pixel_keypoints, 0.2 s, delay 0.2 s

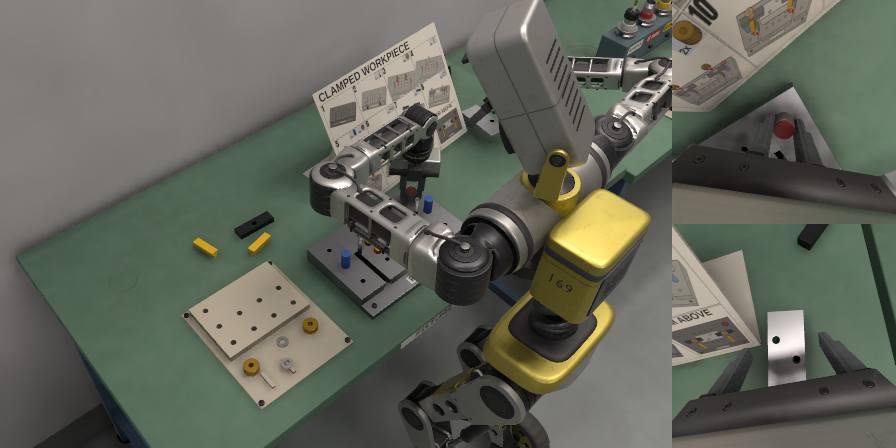R 392 -294 1810, -35 32 88, 72 -51 48, 93. L 175 -73 1608, 0 68 73, 100 6 -5, 27. Base. Camera 1185, 1 -68 -74

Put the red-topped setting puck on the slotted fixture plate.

R673303504 L578394500587453500560450500 B500500500
